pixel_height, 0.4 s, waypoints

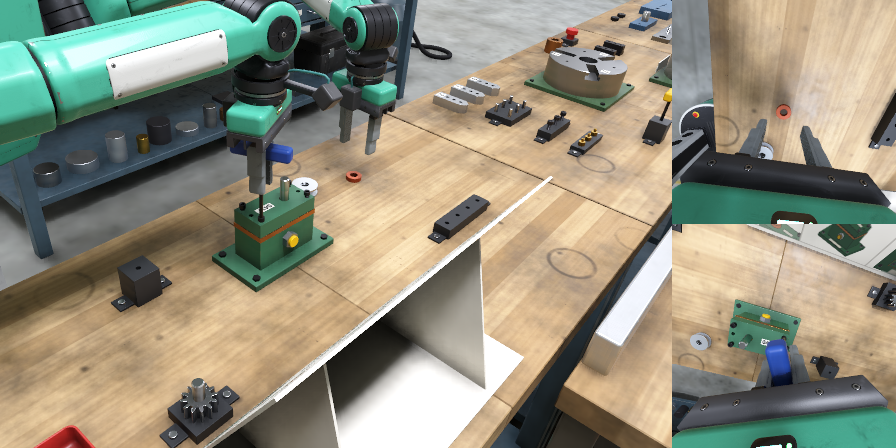R -71 418 675, 0 100 0, -25 0 -97, 17. L 77 499 961, 0 100 0, 75 0 -66, 50. Camera 580, 4 58 81, 100 -7 0

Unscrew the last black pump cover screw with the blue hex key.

R260174170500464501483 L356140082500500499500
